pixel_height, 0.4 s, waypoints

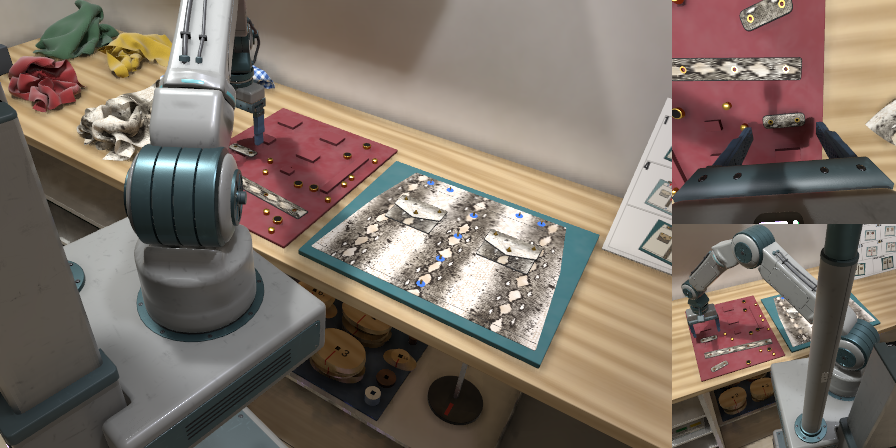R -189 647 1134, 0 100 0, -83 0 56, 90. Base. Camera 712, 2 62 78, 100 -4 0

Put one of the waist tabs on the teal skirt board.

R242146027 B500500500
